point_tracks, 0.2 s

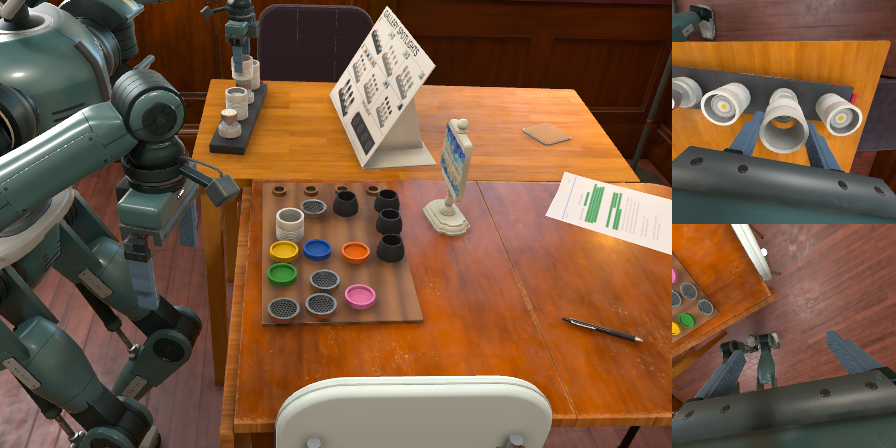R -198 50 807, -4 81 58, -20 56 -80, 110. L -247 -422 1780, -5 81 59, 19 -57 80, 54. Base. Camera 838, 5 -81 -58
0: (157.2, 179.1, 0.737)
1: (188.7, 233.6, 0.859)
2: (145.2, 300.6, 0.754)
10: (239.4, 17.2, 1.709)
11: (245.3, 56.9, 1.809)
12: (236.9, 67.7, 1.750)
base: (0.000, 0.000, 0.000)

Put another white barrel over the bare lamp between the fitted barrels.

0: (157.1, 179.0, 0.737)
1: (188.6, 233.6, 0.859)
2: (145.1, 300.5, 0.754)
10: (239.8, 21.2, 1.715)
11: (245.1, 61.3, 1.811)
12: (237.9, 70.7, 1.760)
